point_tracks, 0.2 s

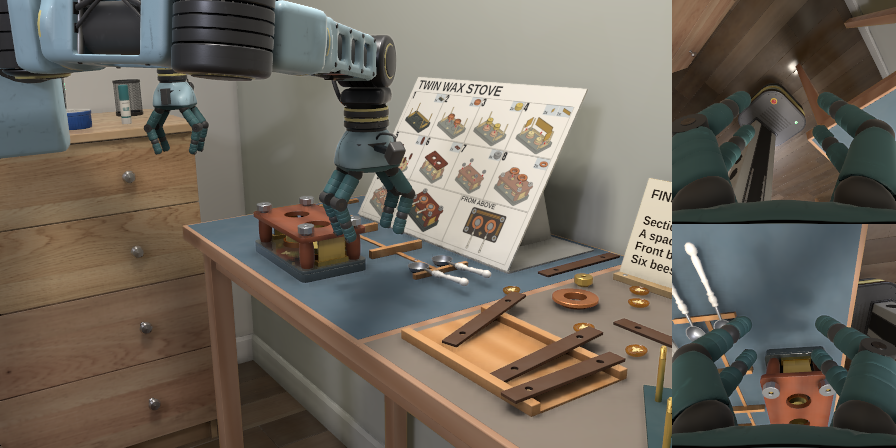R 45 2 965, 3 96 27, -91 14 -39, 57, tips 19 -37 131, 19 36 131, -19 36 131, -19 -36 131. L -328 -162 1463, 3 96 27, 98 2 -20, 60, tips 18 38 131, 19 -38 131, -19 -38 131, -19 38 131. Base. Camera 1179, -3 -96 -27
0: (365.8, 137.8, 0.933)
1: (391.7, 220.6, 0.980)
2: (342.3, 228.3, 0.950)
3: (0.019, -0.037, 0.131)
4: (0.019, 0.036, 0.131)
5: (-0.019, 0.036, 0.131)
6: (-0.019, -0.036, 0.131)
10: (172.4, 87.2, 1.431)
11: (195.9, 145.4, 1.455)
12: (160.3, 145.5, 1.471)
13: (0.018, 0.038, 0.131)
14: (0.019, -0.038, 0.131)
15: (-0.019, -0.038, 0.131)
16: (-0.019, 0.038, 0.131)
base: (0.000, 0.000, 0.000)

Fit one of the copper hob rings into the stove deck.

0: (365.4, 137.6, 0.934)
1: (391.4, 220.3, 0.981)
2: (341.9, 228.0, 0.951)
5: (-0.019, 0.037, 0.131)
6: (-0.019, -0.037, 0.131)
10: (172.3, 87.3, 1.432)
11: (195.7, 145.4, 1.456)
12: (160.1, 145.5, 1.472)
base: (0.004, -0.028, 0.000)
